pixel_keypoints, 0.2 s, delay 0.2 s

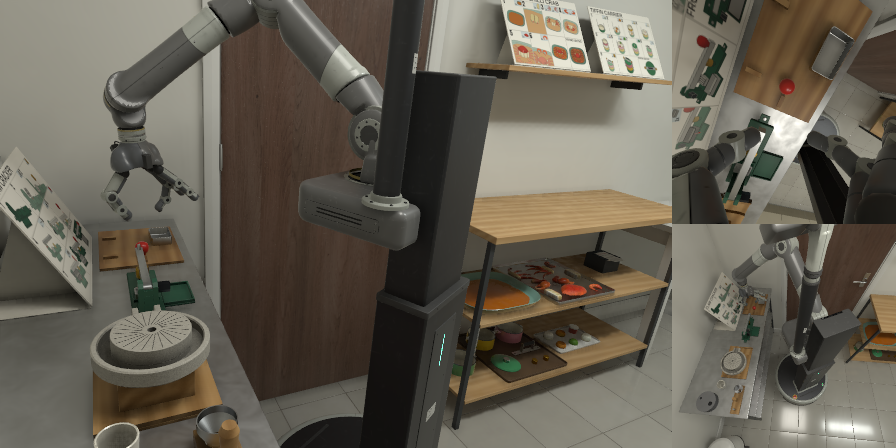R -475 -34 1163, -2 92 39, 67 -28 69, 60, tips 0 -43 167, 30 124 157, 0 40 169, -30 125 157. Base. Camera 529, 8 -94 -32

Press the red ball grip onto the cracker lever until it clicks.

R303436564289506560323499551t500500500i500500501m500500500r500500500 B500500500
